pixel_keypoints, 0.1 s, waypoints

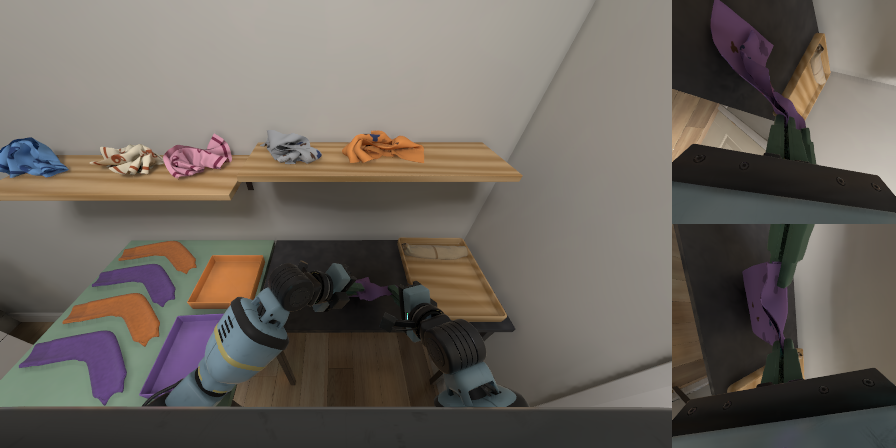R 148 174 577, -24 -15 96, -14 -97 -18, 3. L 56 169 580, 69 22 69, 56 -77 -31, 3. Base. Head 0 42. Camera 679, 0 -74 -67

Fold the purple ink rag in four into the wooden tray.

R591606468561583476560566473 L490565468528565470521578474 B500500500 E500498
